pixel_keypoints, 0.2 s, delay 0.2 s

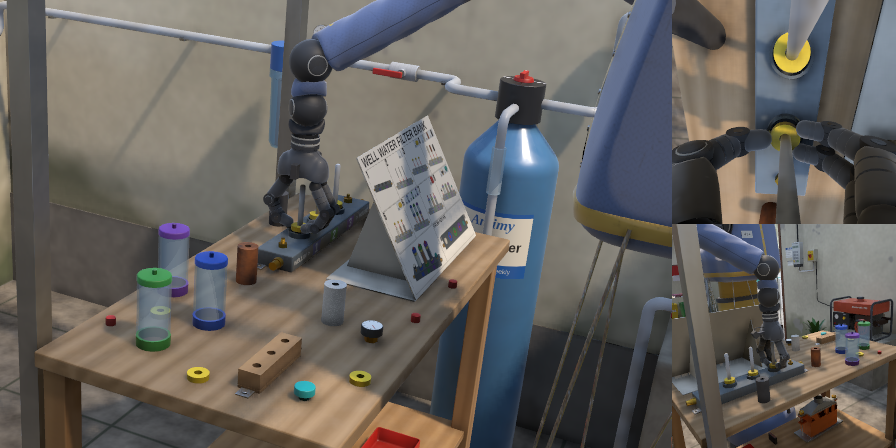R -79 9 2097, -8 94 34, 91 21 -35, 26, tips 0 -26 159, 15 23 160, -15 22 160. Base. Camera 798, 8 -93 -35

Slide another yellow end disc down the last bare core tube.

R466427500450502501473510500t500495500i500504500m500505500 B500500500
